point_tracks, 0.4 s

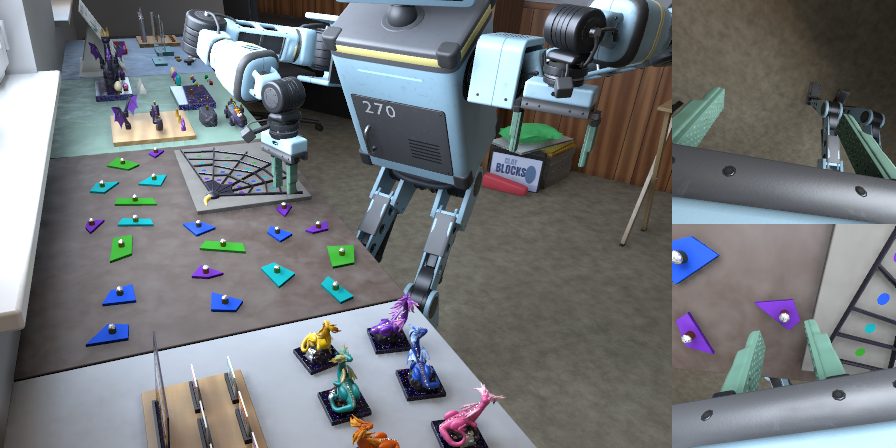R -117 -89 1294, -3 89 46, -67 -36 65, 40. L 375 -128 999, -3 89 46, -84 -28 48, 110. Base. Camera 1388, 3 -89 -46
0: (282.9, 133.9, 1.238)
1: (291.8, 188.4, 1.274)
2: (275.8, 180.1, 1.313)
10: (561.5, 82.6, 0.943)
11: (510.8, 142.9, 1.030)
12: (585.4, 158.7, 0.968)
base: (0.000, 0.000, 0.000)

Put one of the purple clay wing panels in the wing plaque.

0: (283.1, 149.0, 1.255)
1: (286.6, 199.5, 1.304)
2: (281.3, 196.6, 1.317)
10: (561.5, 82.6, 0.944)
11: (510.7, 142.9, 1.030)
12: (585.4, 158.7, 0.968)
